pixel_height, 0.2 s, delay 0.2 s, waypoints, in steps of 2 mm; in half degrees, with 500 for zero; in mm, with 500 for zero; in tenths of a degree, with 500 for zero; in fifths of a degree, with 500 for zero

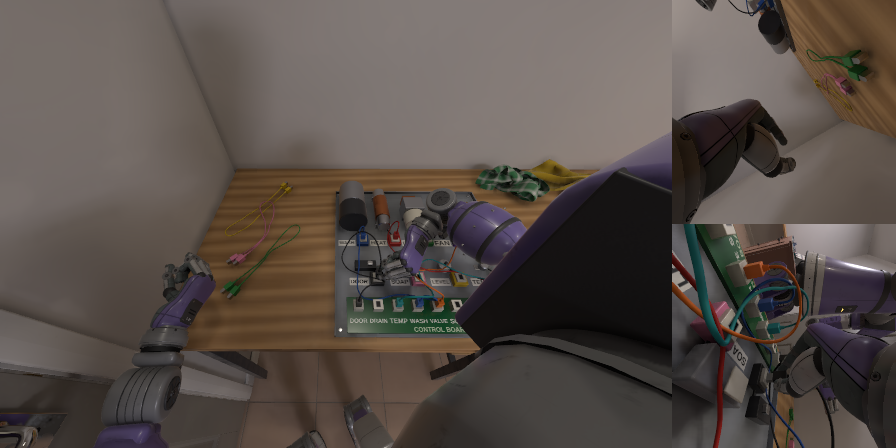R 117 515 273, -74 68 -5, -11 -20 -97, 4, tips 14 32 125, 16 58 126, 6 45 66, -10 42 58. L -322 410 237, -65 -4 76, -76 5 -65, 12, tips 15 -27 124, 15 -66 125, 6 -43 74, -10 -40 66. Base. Head -28 50. Camera 1409, 0 76 64, 100 0 0

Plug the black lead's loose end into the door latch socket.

R380272443500508500496t503519494i503482493m500500497r500500499 L180262500500500500501t500500500i500500501m500501499r500500500 B500500500
